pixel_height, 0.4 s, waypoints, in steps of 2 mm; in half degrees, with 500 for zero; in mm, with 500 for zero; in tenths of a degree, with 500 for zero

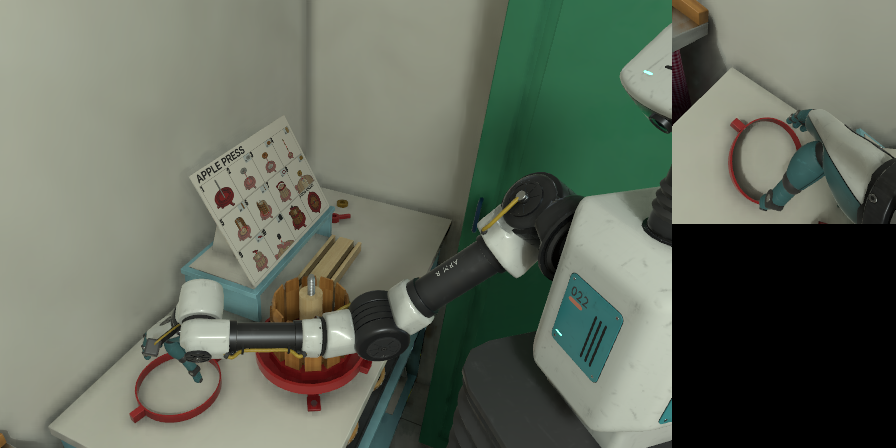R -299 797 688, 6 100 -2, -86 6 50, 96, tips 15 -19 119, 21 113 120, 4 114 121, -13 114 117, -28 111 97. Base. Camera 1727, 2 55 84, 100 -3 0

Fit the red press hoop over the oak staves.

R175374444499489501500t500500500i500500500m500500500r500500500l500500500 B500500500
